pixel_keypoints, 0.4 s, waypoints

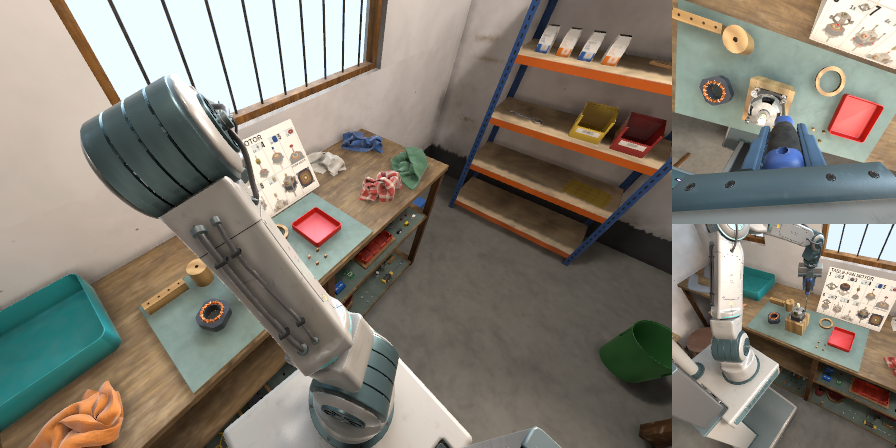R -253 -52 711, 0 69 73, 35 -68 64, 31. Base. Camera 781, 0 -68 -73

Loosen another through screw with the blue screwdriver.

R389414507400475521404468492 B500500500
